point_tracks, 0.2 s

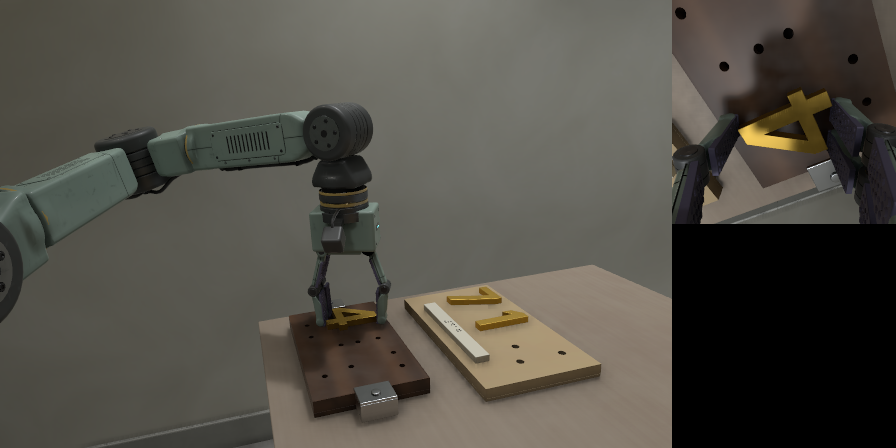R 23 120 641, 8 96 26, -97 1 24, 69. Camera 320, -8 -96 -26
0: (344.9, 226.2, 0.610)
1: (383.0, 310.1, 0.630)
2: (320.6, 308.2, 0.652)

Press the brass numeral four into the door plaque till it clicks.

0: (344.1, 224.2, 0.610)
1: (387.2, 308.4, 0.629)
2: (315.1, 306.2, 0.653)
